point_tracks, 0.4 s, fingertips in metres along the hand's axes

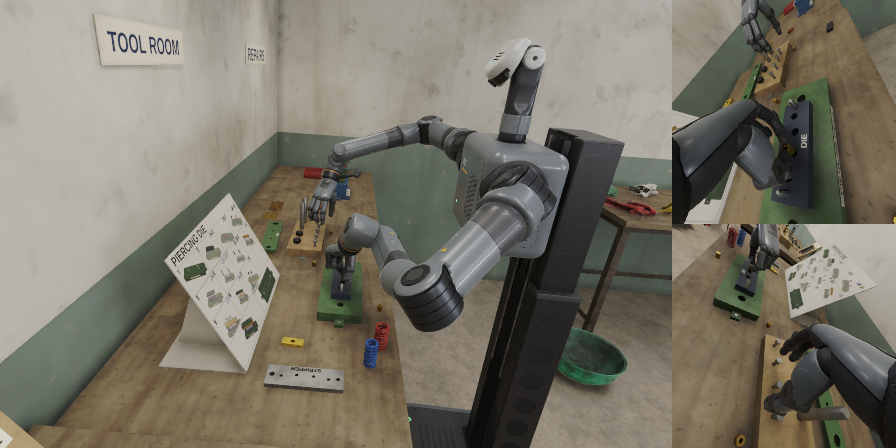R -39 -27 1441, -6 92 38, -45 31 -84, 68, tips 17 5 123, 27 88 125, 6 89 125, -16 89 121. L 15 152 1133, -6 92 38, 45 37 -81, 2, tips 17 -32 108, 25 -55 109, 6 -45 64, -14 -43 56. Base. Camera 633, 6 -92 -38
0: (326.3, 184.2, 1.395)
1: (329.9, 212.2, 1.477)
2: (318.7, 219.2, 1.404)
3 thumb: (0.017, 0.005, 0.123)
4 index: (0.027, 0.088, 0.125)
5 middle: (0.006, 0.089, 0.125)
6 ring: (-0.016, 0.089, 0.121)
10: (343.0, 238.0, 1.087)
11: (341.8, 277.4, 1.124)
12: (338.3, 273.8, 1.142)
13 thumb: (0.017, -0.032, 0.108)
14 index: (0.025, -0.055, 0.109)
15 middle: (0.006, -0.045, 0.064)
16 ring: (-0.014, -0.043, 0.056)
base: (0.000, 0.000, 0.000)

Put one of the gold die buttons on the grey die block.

0: (326.3, 184.3, 1.395)
1: (330.0, 212.3, 1.478)
2: (318.8, 219.3, 1.404)
3 thumb: (0.017, 0.004, 0.124)
4 index: (0.027, 0.089, 0.125)
10: (342.2, 241.0, 1.091)
11: (341.5, 280.2, 1.128)
12: (338.3, 276.9, 1.144)
13 thumb: (0.020, -0.043, 0.103)
14 index: (0.024, -0.046, 0.103)
15 middle: (0.006, -0.044, 0.064)
16 ring: (-0.013, -0.043, 0.056)
